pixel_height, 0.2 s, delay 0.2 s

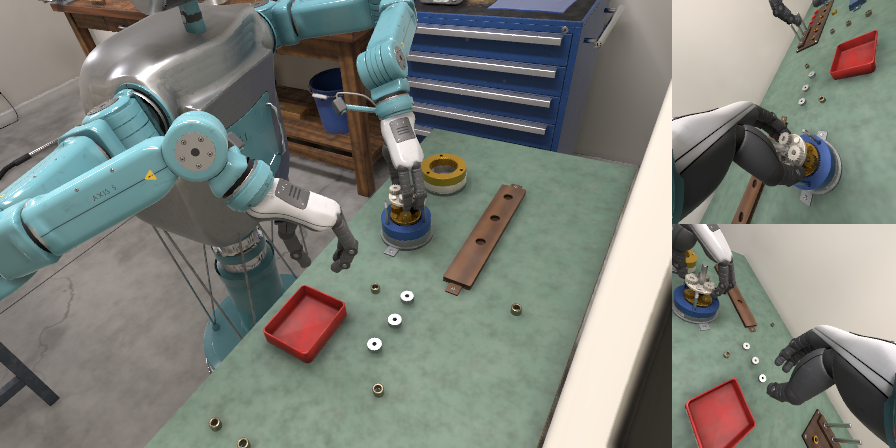R -83 438 437, 0 100 0, 99 0 -13, 28, tips 15 25 124, 24 68 126, 6 68 126. L 50 512 653, 0 100 0, -29 1 96, 48, tips 16 -14 124, 24 -77 125, 7 -78 125. Base. Camera 606, -9 65 75, 99 14 0

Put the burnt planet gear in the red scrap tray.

R320258168500500500501t500499500i500500500m500501500 L402176132501500501485t501483497i499509499m500510498 B500500500
